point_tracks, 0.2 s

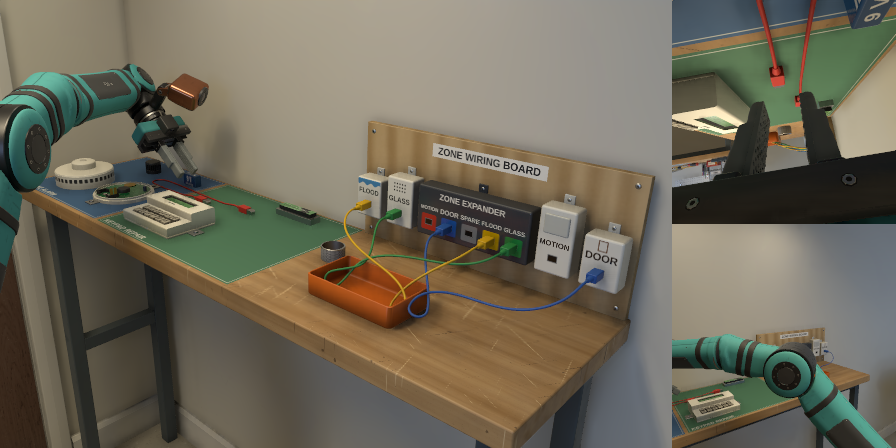R -320 -116 1374, 57 80 -17, 61 -27 75, 26. Camera 447, 1 -93 -36
0: (154.6, 124.4, 1.395)
1: (175.6, 170.8, 1.357)
2: (192.7, 166.2, 1.391)

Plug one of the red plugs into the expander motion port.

0: (155.1, 125.4, 1.394)
1: (176.2, 171.8, 1.356)
2: (193.2, 167.1, 1.391)
